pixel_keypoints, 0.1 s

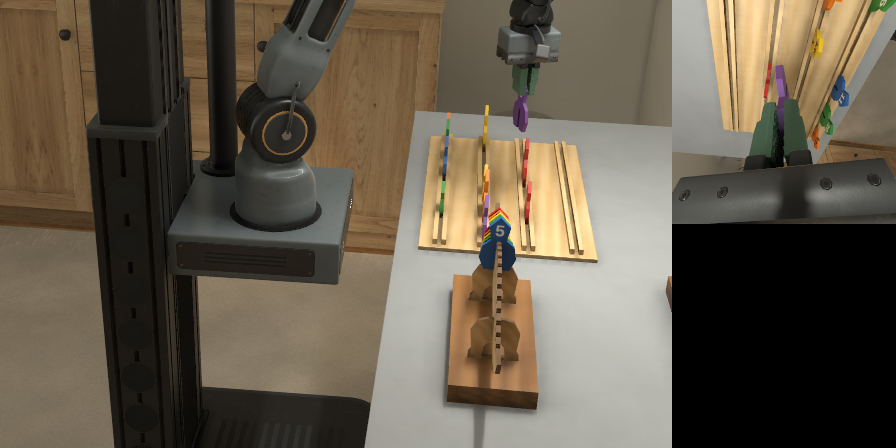R 332 -245 1943, -3 88 47, -97 9 -22, 6. Base. Camera 888, 2 -89 -46

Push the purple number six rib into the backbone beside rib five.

R690203474687302475677303474 B500500500
